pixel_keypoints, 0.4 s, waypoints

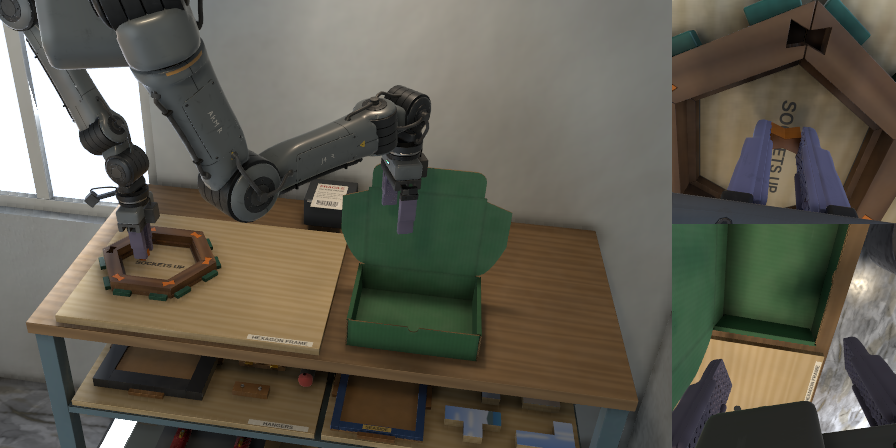R 114 -22 1440, -3 85 53, 21 52 -83, 94. L -423 55 1691, 3 85 53, 15 -53 84, 23. Base. Camera 1007, 3 -85 -53

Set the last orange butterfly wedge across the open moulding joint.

R565396500 L300474504313532508303554500 B500500500
